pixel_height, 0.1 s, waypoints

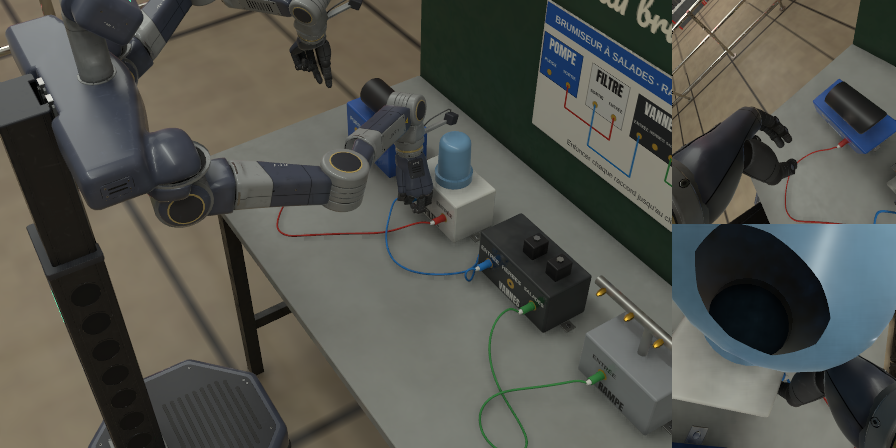R 109 1334 1486, -14 91 38, 29 41 -87, 19, tips 15 32 124, 25 66 126, 6 66 125, -10 41 60, -22 40 55. L -81 1110 1638, 20 96 -20, 34 -26 -90, 25, tips 15 -27 124, 23 -66 125, 6 -66 125, -10 -40 66, -21 -39 59. Base. Camera 1393, -4 69 72, 100 5 0

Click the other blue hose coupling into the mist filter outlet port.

R414196058500500500546t500474500i498520499m500520500r500499506l501499504 L324078283500500500499t500500500i500500500m500500500r500500499l499500500 B500500500
